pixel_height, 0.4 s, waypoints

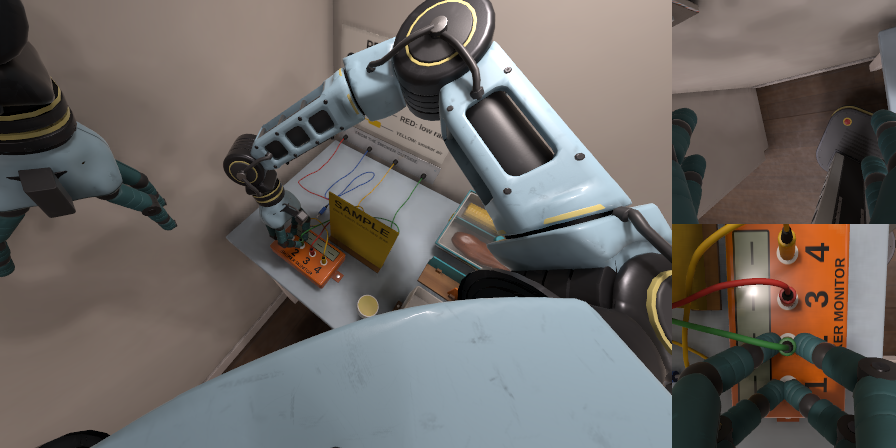R -97 488 249, 23 96 -17, -61 1 -79, 6, tips 19 -9 132, 19 14 131, -19 6 130, -19 -5 130. L -273 218 123, -42 90 -8, 71 38 58, 112, tips 19 66 131, 19 -66 131, -19 -66 131, -19 66 131. Base. Head -20 60. Camera 553, 0 86 50, 100 0 0

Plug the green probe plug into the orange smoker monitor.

R295234069510500516494t499506498i502491497m500496498r500505498 L091226335500500500500 B500500500
